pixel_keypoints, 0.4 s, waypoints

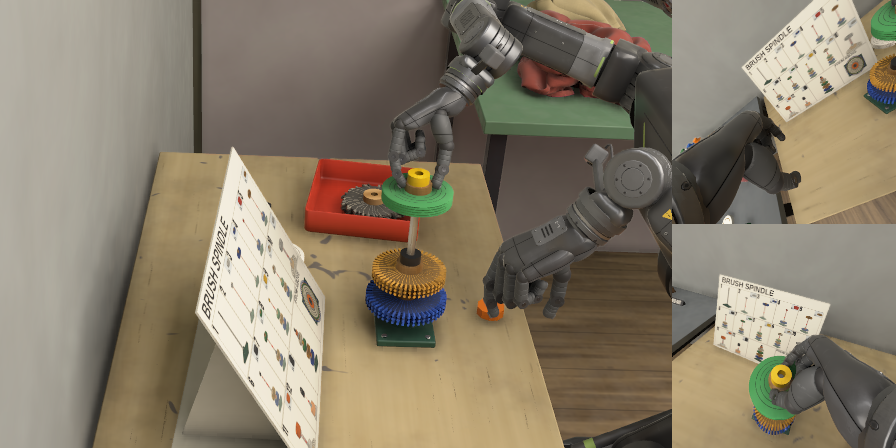R 119 -65 1617, -2 100 2, -100 -2 -7, 21, tips 16 21 124, 15 70 125, 6 45 63, -10 43 56, -22 42 51. L 229 104 1379, -6 85 52, 100 2 7, 36, tips 15 -12 124, 15 -81 125, 6 -44 74, -10 -40 66, -22 -39 59. Base. Camera 1027, 6 -86 -51

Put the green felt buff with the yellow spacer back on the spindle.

R583317503590440503572439504t500516496i502485497m500500500r500500500l500500500 L697500500703624500663623500t500500500i500501500m500500499r500500499l500499500 B500500500
